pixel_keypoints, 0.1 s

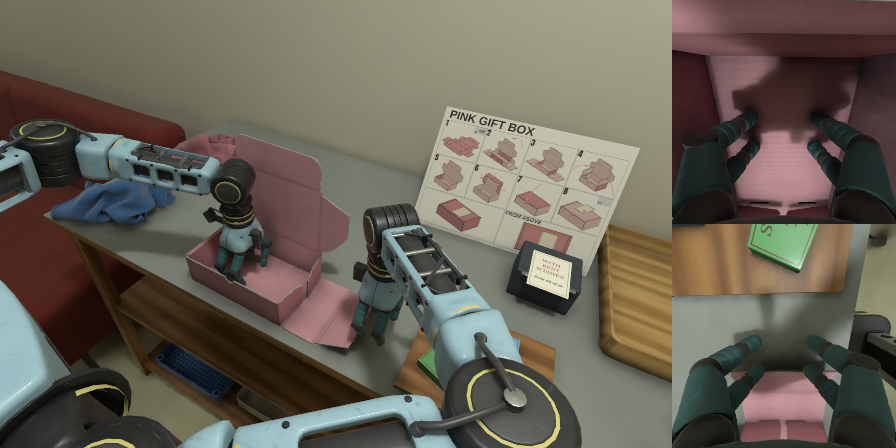R 77 179 683, -1 79 62, -49 53 -69, 45, tips 19 -31 131, 19 30 131, -19 30 131, -19 -31 131. L -195 96 814, -5 77 63, 49 -53 69, 54, tips 19 35 131, 19 -35 131, -19 -35 131, -19 35 131. Base. Camera 614, 5 -78 -63

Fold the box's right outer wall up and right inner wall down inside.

R532549495535603499518641492t500500500i500500500m500500500r500500500 L405506508422552509398586504t500501500i500499501m500500500r500501500 B500500500
